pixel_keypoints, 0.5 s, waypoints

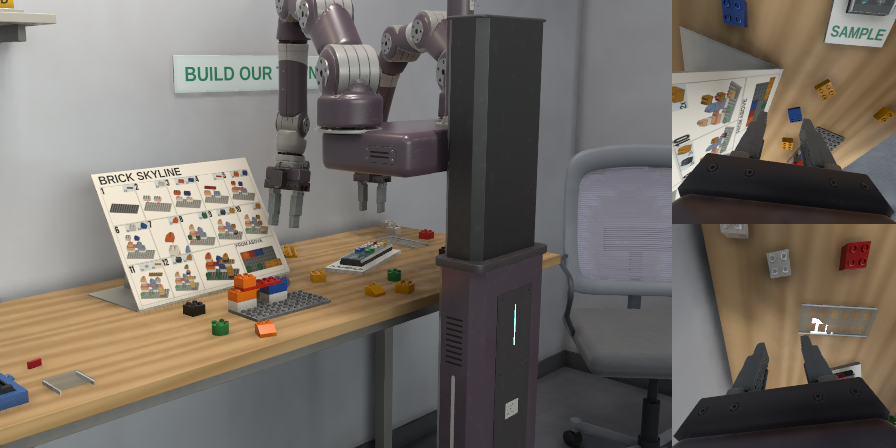R 101 -47 2272, 0 98 19, 84 11 -53, 46. L -120 -6 1852, -9 99 4, 85 10 -52, 47. Base. Camera 1261, -1 -98 -19

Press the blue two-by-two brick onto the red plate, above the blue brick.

R535410500525472500545475500 L452417499459497499436493499 B508500473
